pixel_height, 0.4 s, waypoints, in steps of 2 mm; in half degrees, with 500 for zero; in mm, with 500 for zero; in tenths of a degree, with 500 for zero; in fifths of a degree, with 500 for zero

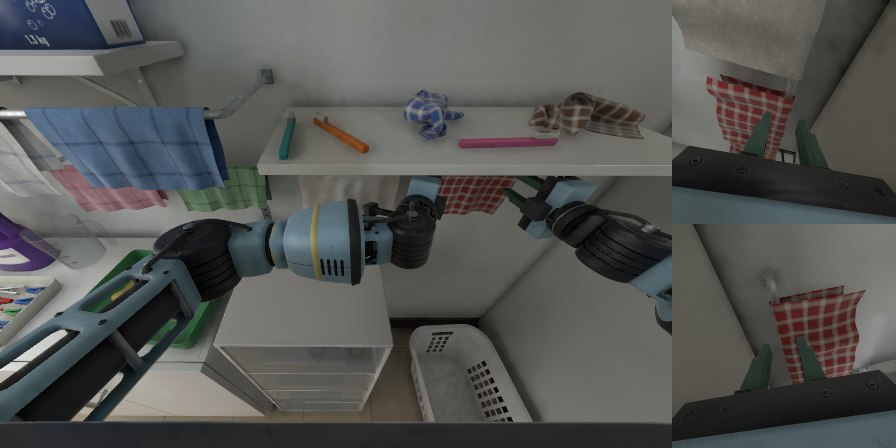R 386 269 417, -13 9 99, 1 100 -9, 34. L 196 270 425, 41 9 91, 4 -100 8, 33. Base. Head 0 43. Camera 1398, 0 68 73, 100 0 0

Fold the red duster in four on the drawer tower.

R500173563500500500500 L426173562500501501500
